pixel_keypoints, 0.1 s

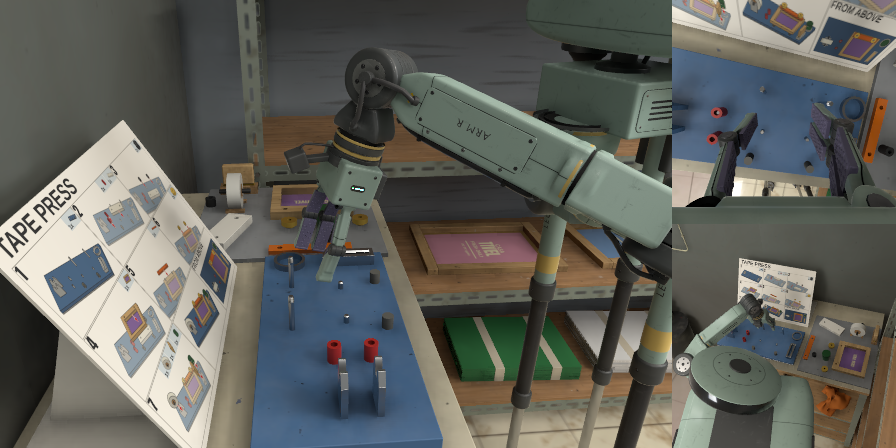R -23 41 732, -31 86 40, -27 -49 83, 67. Base. Camera 1311, 0 -91 -42

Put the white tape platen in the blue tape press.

R488406554474545557453498545 B500500500
